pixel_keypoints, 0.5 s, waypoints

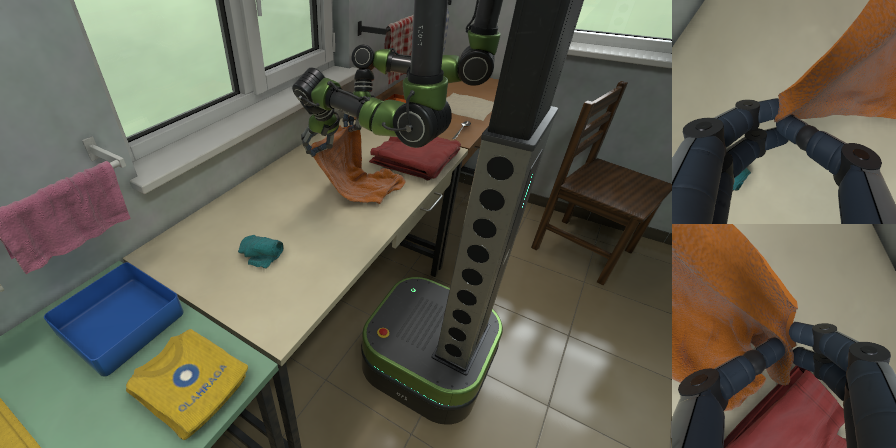R 50 -342 1426, -28 60 75, -29 -80 53, 3, tips 0 -8 142, 12 12 145, -12 12 145. L -70 -231 1271, -31 58 76, 95 11 30, 0, tips 0 3 141, 12 -8 145, -12 -2 143. Base. Camera 979, -3 -78 -62

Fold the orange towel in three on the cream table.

R524301490512344494511340489t500518490i500483492m500482492 L487332489477376491471374490t500484490i500518491m500511494 B500500500
